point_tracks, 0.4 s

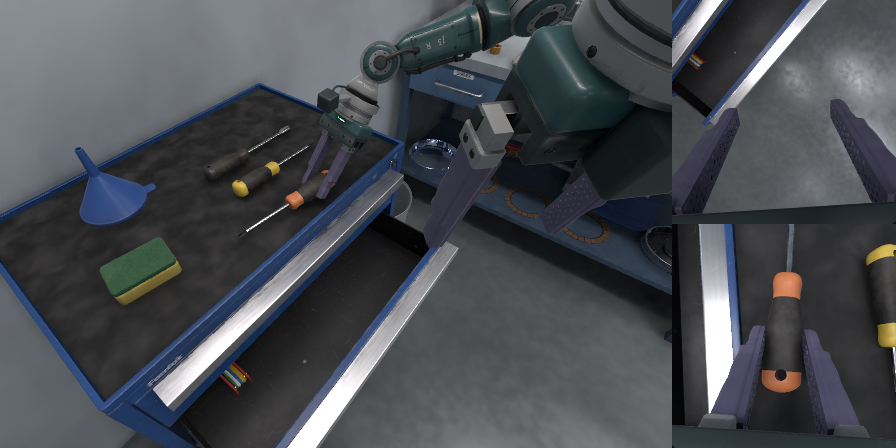R -37 -71 636, -45 78 42, -66 -62 43, 32. L 116 -1 251, -2 46 89, 99 -11 8, 80. Camera 724, -1 -67 -74
0: (345.4, 124.4, 0.585)
1: (323.7, 192.3, 0.625)
2: (305.7, 176.1, 0.647)
10: (622.7, 86.5, 0.144)
11: (562.8, 214.4, 0.255)
12: (429.8, 230.4, 0.246)

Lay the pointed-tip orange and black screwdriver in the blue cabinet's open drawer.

0: (381.1, 119.5, 0.552)
1: (349.4, 185.9, 0.600)
2: (341.6, 179.2, 0.609)
10: (622.5, 86.4, 0.144)
11: (562.7, 214.4, 0.255)
12: (429.7, 230.3, 0.246)
